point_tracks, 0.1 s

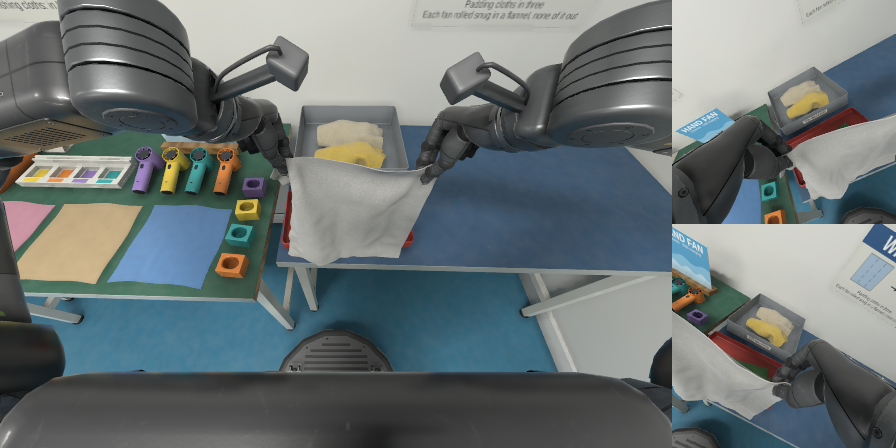R 146 -86 383, -21 53 82, 0 -84 54, 0, tips 16 36 126, 24 48 125, 7 49 127, -10 43 56, -22 42 51. L -85 -93 380, 21 53 82, 0 84 -55, 0, tips 15 -44 125, 25 -48 125, 6 -49 125, -10 -43 56, -22 -42 51. Base. Head 0 55. Camera 1378, 0 -54 -84
0: (478.0, 98.9, 0.284)
1: (426.8, 174.6, 0.378)
2: (424.2, 165.6, 0.388)
3: (0.016, 0.036, 0.126)
4: (0.024, 0.048, 0.125)
5: (0.007, 0.049, 0.127)
6: (-0.010, 0.043, 0.056)
7: (-0.022, 0.042, 0.051)
10: (242.7, 90.8, 0.282)
11: (281.3, 169.3, 0.375)
12: (282.8, 160.6, 0.386)
13: (0.015, -0.044, 0.125)
14: (0.025, -0.048, 0.125)
15: (0.006, -0.049, 0.125)
16: (-0.010, -0.043, 0.056)
17: (-0.022, -0.042, 0.051)
base: (0.000, 0.000, 0.000)
head: (0.001, 0.961)

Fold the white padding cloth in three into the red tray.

0: (471.9, 112.2, 0.297)
1: (424.0, 182.2, 0.391)
2: (421.6, 173.4, 0.401)
3: (0.020, 0.079, 0.103)
4: (0.018, 0.032, 0.115)
5: (0.003, 0.029, 0.113)
6: (-0.011, 0.043, 0.056)
7: (-0.022, 0.041, 0.051)
10: (246.3, 105.1, 0.295)
11: (282.7, 177.6, 0.388)
12: (284.1, 169.0, 0.399)
13: (0.021, -0.083, 0.102)
14: (0.017, -0.031, 0.116)
15: (0.004, -0.032, 0.114)
16: (-0.011, -0.043, 0.056)
head: (0.001, 0.959)
